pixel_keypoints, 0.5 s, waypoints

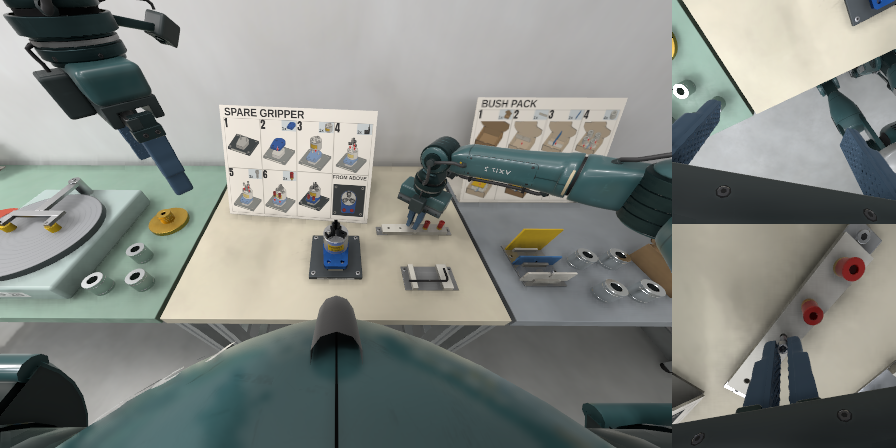R 213 -3 616, -1 66 75, 76 49 -42, 9. L -239 -80 303, -2 67 74, 76 49 -43, 110. Base. Head 0 48. Camera 1347, 0 -67 -74

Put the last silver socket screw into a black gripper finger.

R577428395560485404567488418 L254249500 E500500
